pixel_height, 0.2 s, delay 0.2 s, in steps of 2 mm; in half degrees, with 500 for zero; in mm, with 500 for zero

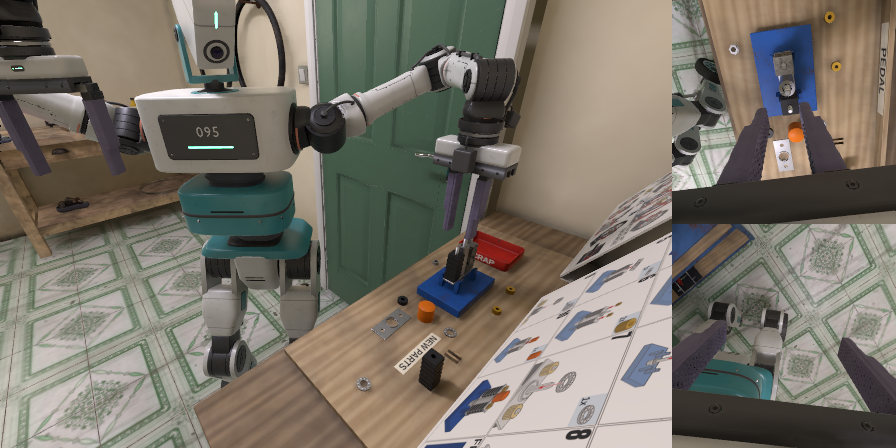R -446 151 504, 0 100 0, -100 0 6, 128. L 233 293 516, -1 100 -1, 65 0 -76, 35. Camera 1309, -1 48 88, 100 2 0

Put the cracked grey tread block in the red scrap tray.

R077166579 L475221507501501499500
